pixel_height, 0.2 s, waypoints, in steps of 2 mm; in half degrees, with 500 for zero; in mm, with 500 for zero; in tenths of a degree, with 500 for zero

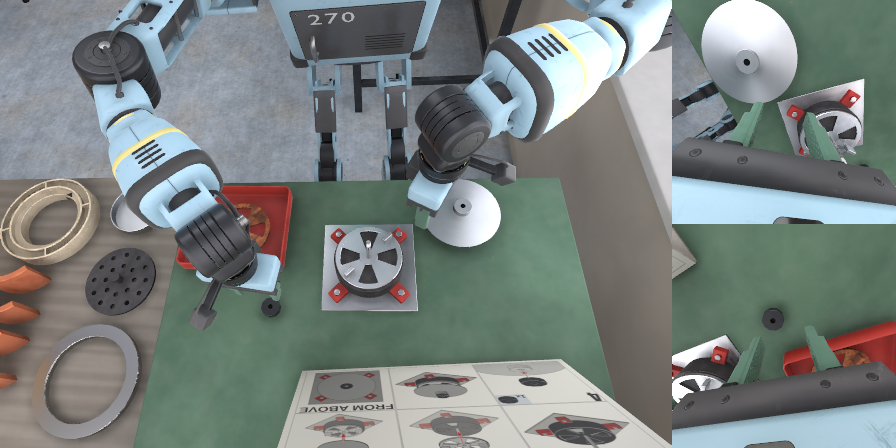R -184 652 210, 0 100 1, -98 0 18, 54. L 110 611 334, 0 100 0, -52 0 -86, 53. Base. Camera 1569, -7 89 45, 100 8 0

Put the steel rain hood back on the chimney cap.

R265300450499490500499 L442200479500549500500
